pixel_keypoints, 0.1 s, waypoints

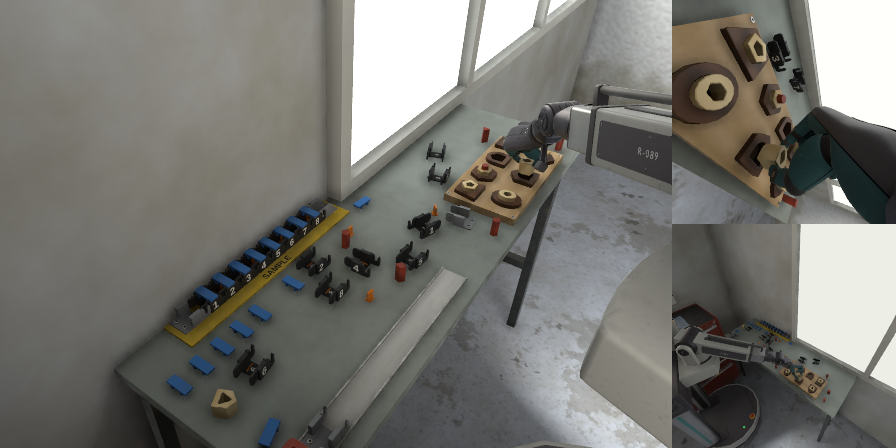R 454 -150 1314, 48 39 78, -73 -31 61, 9, tips 16 27 122, 15 69 123, 7 33 70, -8 29 64, -17 31 56. Base. Camera 761, 0 -79 -62

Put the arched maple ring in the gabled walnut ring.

R679373502692412506684409501t501516495i501484497m500500500r500500499l501500501 B500501500
